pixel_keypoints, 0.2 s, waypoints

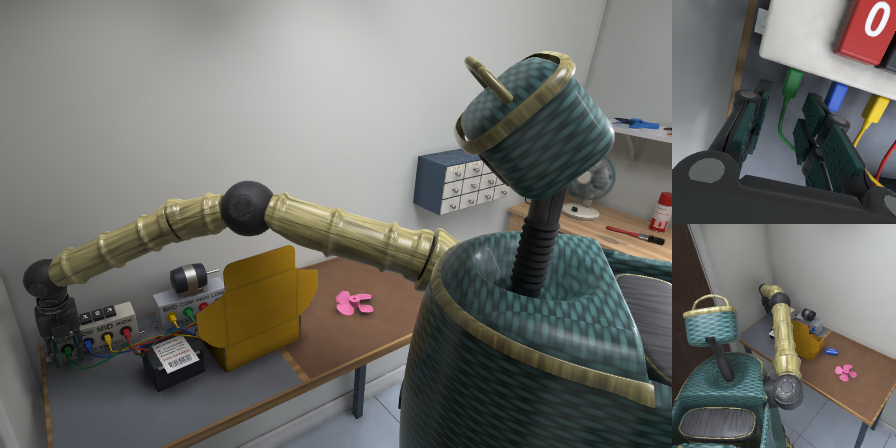R -661 317 1079, -12 85 51, 83 -20 52, 34. Base. Camera 820, 3 -91 -42

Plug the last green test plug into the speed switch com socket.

R223620477220682478245670478 B500500500
